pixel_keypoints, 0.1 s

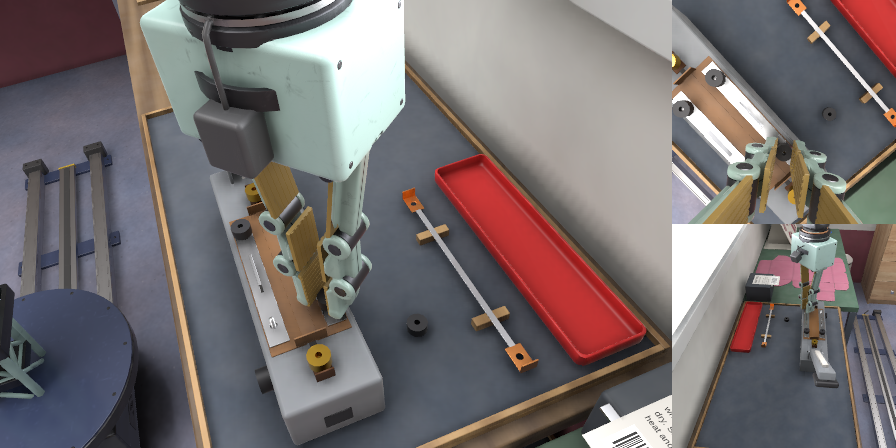R -9 48 450, 11 68 72, 86 30 -41, 17. Camera 1245, -11 -68 -72

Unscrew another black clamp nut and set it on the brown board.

R467424500477583487501586513
